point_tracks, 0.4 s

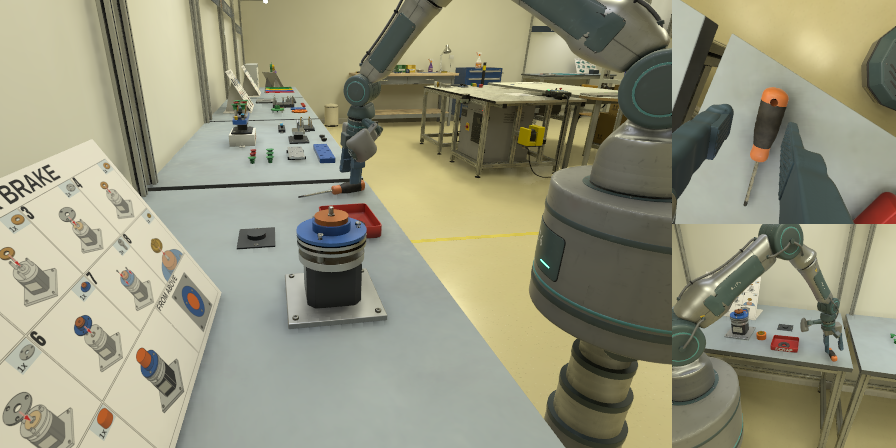R 53 -128 1162, -5 85 52, 39 50 -77, 55. Base. Camera 376, 0 -92 -38
0: (357.2, 136.9, 1.099)
1: (348.2, 172.3, 1.191)
2: (359.4, 183.3, 1.133)
base: (0.000, 0.000, 0.000)

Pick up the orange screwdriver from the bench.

0: (356.4, 147.9, 1.118)
1: (347.5, 181.8, 1.210)
2: (358.5, 193.2, 1.153)
